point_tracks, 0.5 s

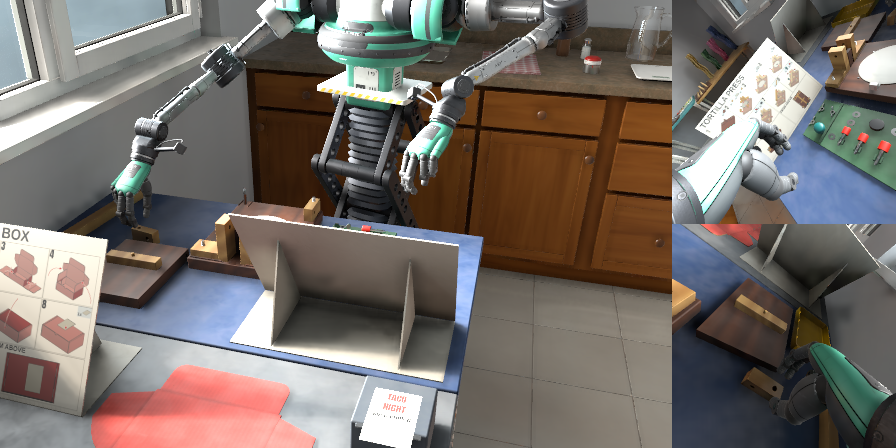R -492 -17 1597, 0 88 48, -43 43 -79, 36, tips 15 22 124, 24 72 126, 6 72 126, -10 40 66, -21 39 60. L 181 -89 1412, 0 89 46, 68 -34 65, 35, tips 15 -22 124, 24 -71 125, 6 -72 126, -10 -40 66, -21 -39 60. Base. Camera 1542, 0 -89 -46
0: (130.9, 172.3, 1.540)
1: (145.6, 211.8, 1.619)
2: (130.4, 221.1, 1.575)
3: (0.015, 0.022, 0.124)
4: (0.024, 0.072, 0.126)
5: (0.006, 0.072, 0.126)
6: (-0.010, 0.040, 0.066)
7: (-0.021, 0.039, 0.060)
10: (420.2, 130.9, 1.357)
11: (424.2, 179.0, 1.430)
12: (409.6, 186.4, 1.394)
13: (0.015, -0.022, 0.124)
14: (0.024, -0.071, 0.125)
15: (0.006, -0.072, 0.126)
16: (-0.010, -0.040, 0.066)
17: (-0.021, -0.039, 0.060)
base: (0.000, 0.000, 0.000)

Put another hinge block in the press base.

0: (131.6, 176.0, 1.545)
1: (146.0, 215.1, 1.624)
2: (130.6, 224.6, 1.579)
3: (0.015, 0.021, 0.124)
4: (0.024, 0.073, 0.126)
5: (0.006, 0.073, 0.126)
10: (420.2, 130.9, 1.357)
11: (424.2, 179.0, 1.430)
12: (409.6, 186.4, 1.395)
16: (-0.010, -0.040, 0.065)
